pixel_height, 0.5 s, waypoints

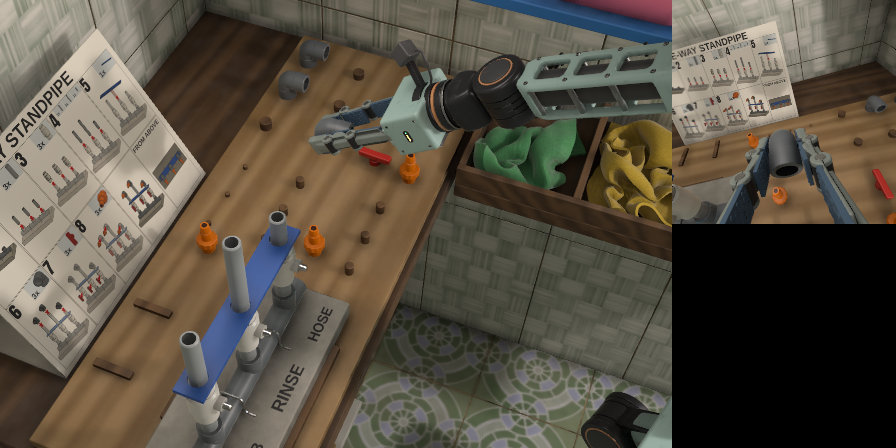R -10 919 904, -76 57 32, 38 -1 92, 32. Base. Camera 1156, 0 78 63, 100 0 0

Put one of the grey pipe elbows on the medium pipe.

R278136373499500501468
